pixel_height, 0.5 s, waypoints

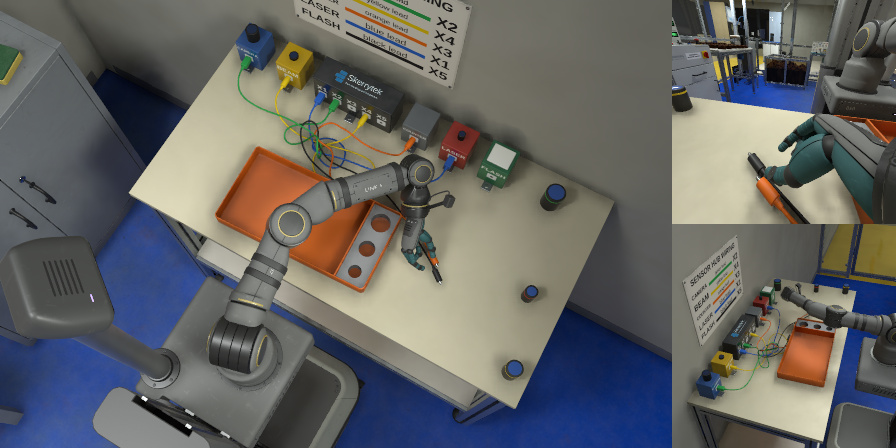R 156 1576 476, 48 76 -43, -67 0 -75, 15, tips 12 20 105, 13 58 105, 5 37 63. Base. Camera 1619, -3 94 34, 100 3 0

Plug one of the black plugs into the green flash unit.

R434270025500501500501t500500500i500500500m500501500 B500500500
